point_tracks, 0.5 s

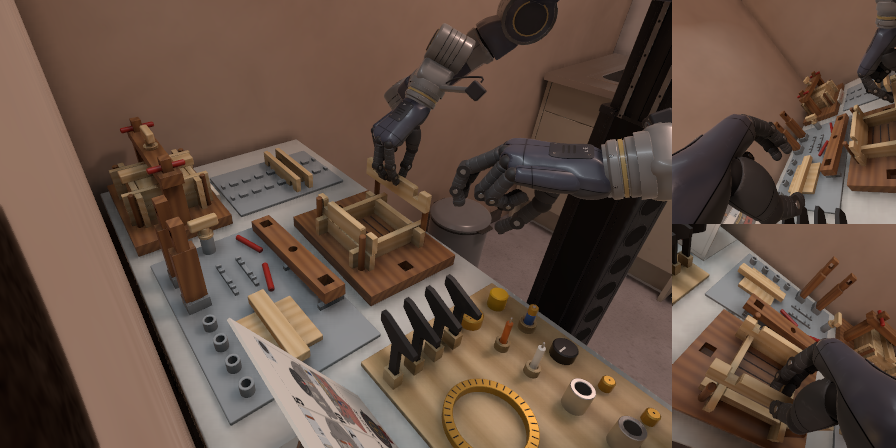R 117 -94 804, 5 80 60, -87 33 -37, 7, tips 15 35 125, 24 56 126, 6 57 125, -10 43 56, -22 41 51. L 184 -19 521, -43 59 68, 80 60 -2, 46, tips 15 -16 124, 24 -78 125, 6 -78 125, -10 -40 66, -22 -39 60. Base. Camera 549, 0 -81 -59
0: (398.6, 114.3, 0.732)
1: (401.5, 172.0, 0.809)
2: (390.2, 176.0, 0.799)
3: (0.015, 0.035, 0.125)
4: (0.024, 0.056, 0.126)
5: (0.006, 0.057, 0.125)
6: (-0.010, 0.043, 0.056)
7: (-0.022, 0.041, 0.051)
10: (559.8, 137.3, 0.439)
11: (504.6, 224.1, 0.520)
12: (461.5, 192.0, 0.522)
13: (0.015, -0.016, 0.124)
14: (0.024, -0.078, 0.125)
15: (0.006, -0.078, 0.125)
16: (-0.010, -0.040, 0.066)
17: (-0.022, -0.039, 0.060)
base: (0.000, 0.000, 0.000)

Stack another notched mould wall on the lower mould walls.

0: (397.3, 125.7, 0.744)
1: (399.2, 182.1, 0.820)
2: (390.8, 185.1, 0.812)
3: (0.018, 0.056, 0.117)
4: (0.021, 0.044, 0.121)
5: (0.006, 0.049, 0.121)
6: (-0.011, 0.042, 0.056)
7: (-0.021, 0.041, 0.051)
10: (560.0, 137.3, 0.439)
11: (504.9, 224.2, 0.520)
12: (461.6, 192.0, 0.522)
14: (0.024, -0.077, 0.126)
15: (0.006, -0.077, 0.125)
16: (-0.010, -0.040, 0.065)
17: (-0.021, -0.039, 0.059)
